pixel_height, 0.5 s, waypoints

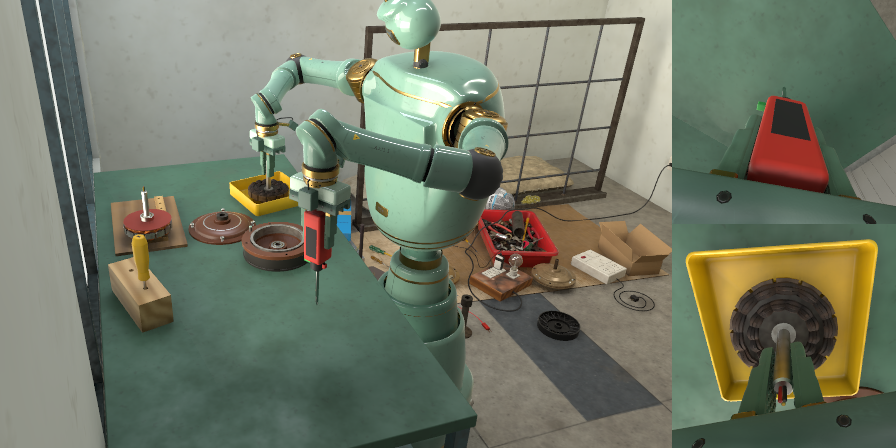R -176 752 1724, 0 100 0, 69 0 -72, 14. L -13 597 1060, 0 100 0, 80 0 -60, 42. Base. Camera 842, 2 47 88, 100 -4 0

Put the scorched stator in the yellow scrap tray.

R267170091500500500536 L318236245500499501490 B500500500
